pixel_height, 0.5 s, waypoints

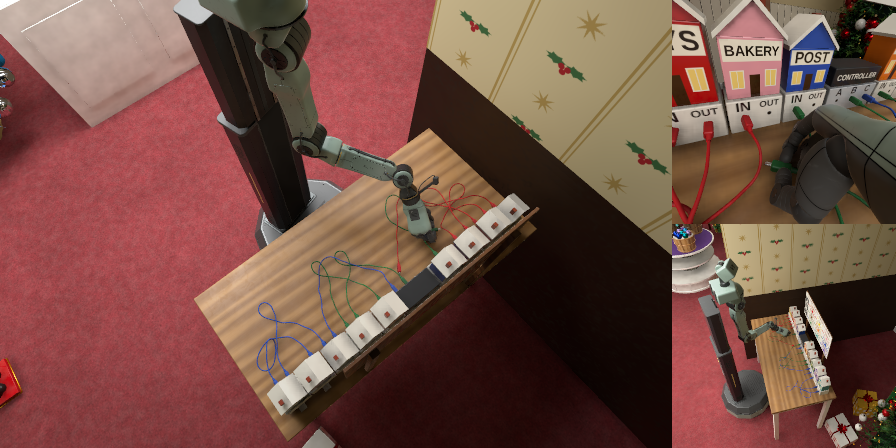R 300 1484 577, 48 88 -2, -4 0 -100, 0, tips 23 42 128, 27 68 131, 8 52 84, -13 48 75. Base. Camera 1485, -4 92 38, 100 4 0

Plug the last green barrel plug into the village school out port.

R430229046501506500500t502517492i500483490m500500493r500501496 B500500500
